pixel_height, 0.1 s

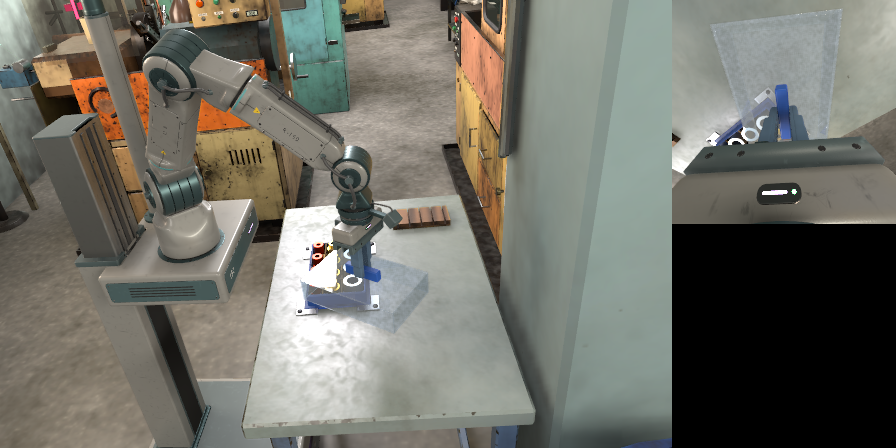R -20 659 899, 0 100 0, -58 0 -81, 15. Base. Camera 796, -6 52 85, 99 11 0

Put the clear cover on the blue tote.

R355260137500520500494 B500500500
